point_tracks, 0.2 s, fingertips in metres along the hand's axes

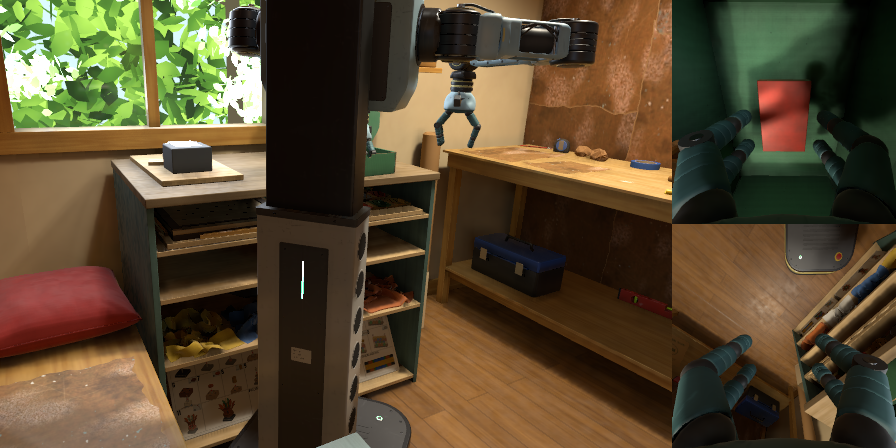R 334 -231 1402, -4 96 29, -95 -13 29, 65, tips 19 -41 131, 19 40 132, -19 40 131, -19 -41 131. L 72 -203 1690, -4 95 29, -59 -26 77, 68, tips 19 42 131, 19 -42 131, -19 -42 131, -19 42 131. Base. Camera 1180, 4 -96 -29
0: (459.6, 95.9, 1.368)
1: (470.5, 141.4, 1.390)
2: (439.5, 139.1, 1.415)
3 thumb: (0.019, -0.041, 0.131)
4 index: (0.019, 0.040, 0.132)
5 middle: (-0.019, 0.040, 0.131)
6 ring: (-0.019, -0.041, 0.131)
10: (358.3, 126.4, 1.654)
11: (348.6, 160.4, 1.723)
12: (364.7, 164.7, 1.656)
13 thumb: (0.019, 0.042, 0.131)
14 index: (0.019, -0.042, 0.131)
15 middle: (-0.019, -0.042, 0.131)
16 ring: (-0.019, 0.042, 0.131)
base: (0.000, 0.000, 0.000)

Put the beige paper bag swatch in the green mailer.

0: (459.6, 95.9, 1.368)
1: (470.6, 141.4, 1.390)
2: (439.4, 139.0, 1.415)
4 index: (0.019, 0.041, 0.132)
5 middle: (-0.019, 0.041, 0.131)
10: (359.1, 111.4, 1.640)
11: (349.3, 146.3, 1.710)
12: (365.7, 150.1, 1.642)
14 index: (0.019, -0.043, 0.131)
15 middle: (-0.019, -0.043, 0.131)
16 ring: (-0.019, 0.043, 0.131)
